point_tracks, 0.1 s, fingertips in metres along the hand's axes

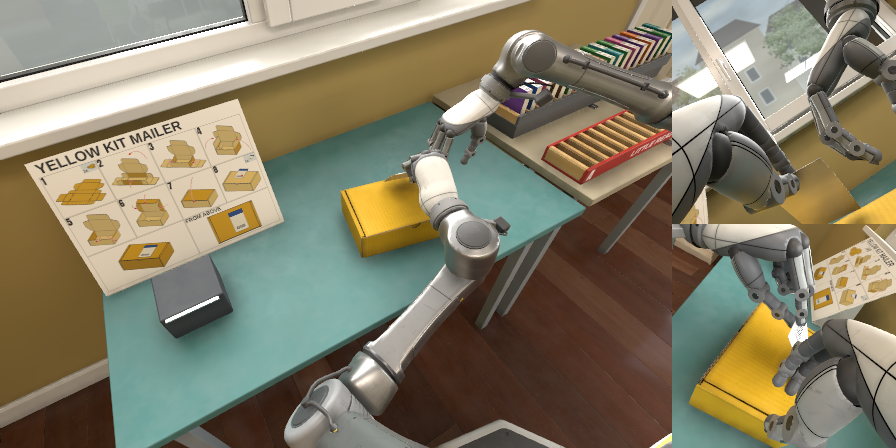R 262 -138 777, 7 69 72, -97 22 -11, 29, tips 15 28 134, 25 73 135, 7 74 136, -12 74 131. L 165 -110 729, -19 -20 96, 21 95 24, 0, tips 18 -44 133, 18 -55 135, 7 -48 68, -11 -47 60. Base. Camera 649, -7 -66 -75
0: (465.1, 110.0, 0.690)
1: (464.8, 158.0, 0.779)
2: (443.9, 162.5, 0.774)
3 thumb: (0.015, 0.028, 0.134)
4 index: (0.025, 0.073, 0.135)
5 middle: (0.007, 0.074, 0.136)
6 ring: (-0.012, 0.074, 0.131)
10: (443.5, 173.3, 0.613)
11: (415.9, 174.2, 0.731)
12: (414.3, 164.7, 0.726)
13 thumb: (0.018, -0.044, 0.133)
14 index: (0.018, -0.055, 0.135)
15 middle: (0.007, -0.048, 0.068)
16 ring: (-0.011, -0.047, 0.060)
base: (0.000, 0.000, 0.000)

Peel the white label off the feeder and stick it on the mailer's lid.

0: (465.1, 110.0, 0.690)
1: (464.9, 158.0, 0.779)
2: (443.9, 162.5, 0.774)
4 index: (0.025, 0.073, 0.136)
10: (444.1, 184.4, 0.625)
11: (416.8, 183.1, 0.742)
12: (415.3, 173.7, 0.737)
13 thumb: (0.017, -0.055, 0.129)
14 index: (0.020, -0.043, 0.130)
